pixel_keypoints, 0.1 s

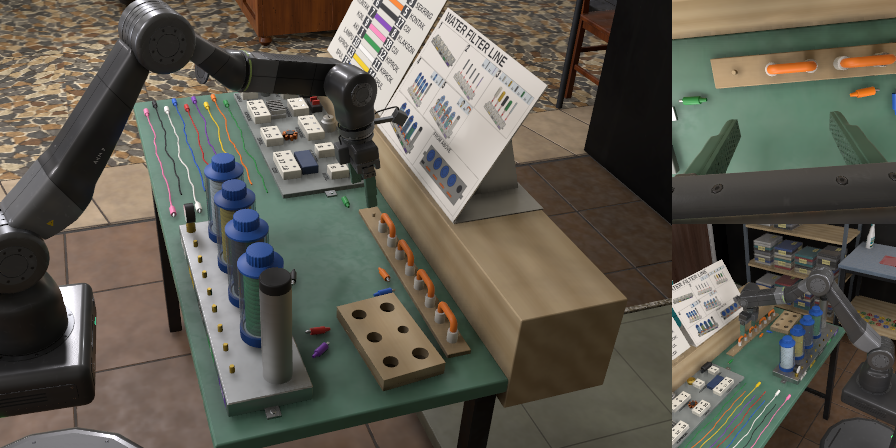R 55 -70 1587, 12 80 59, 30 54 -79, 86. Base. Camera 957, 2 -83 -56

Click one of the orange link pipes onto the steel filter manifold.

R537381508534438507552477507 B500500500
